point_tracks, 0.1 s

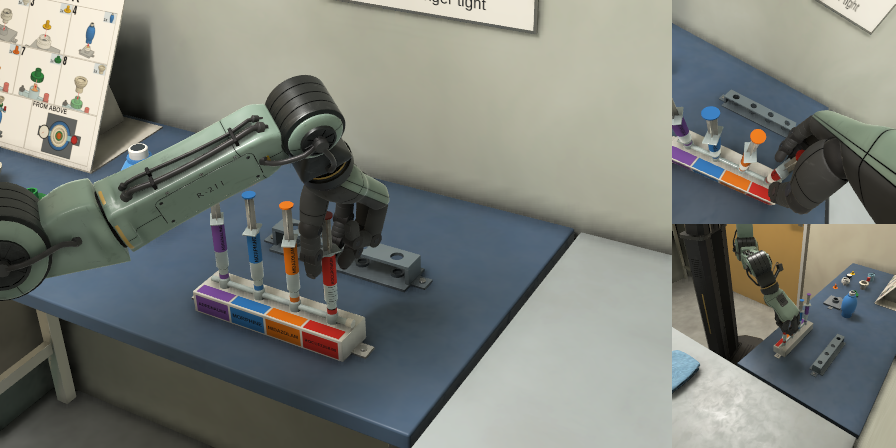R -11 42 1398, -16 87 47, 60 -29 74, 30, tips 19 31 148, 31 81 150, 9 81 150, -13 48 79. Base. Camera 903, -5 -85 -52
0: (341.9, 171.3, 1.342)
1: (313.8, 263.2, 1.380)
2: (338.3, 250.6, 1.417)
3: (0.019, 0.031, 0.148)
4: (0.031, 0.081, 0.150)
5: (0.009, 0.081, 0.150)
6: (-0.013, 0.048, 0.079)
base: (0.000, 0.000, 0.000)

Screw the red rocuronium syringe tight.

0: (340.4, 168.5, 1.349)
1: (321.2, 264.6, 1.377)
2: (333.0, 249.7, 1.419)
3: (0.019, 0.032, 0.148)
4: (0.031, 0.079, 0.150)
5: (0.009, 0.079, 0.150)
6: (-0.013, 0.049, 0.079)
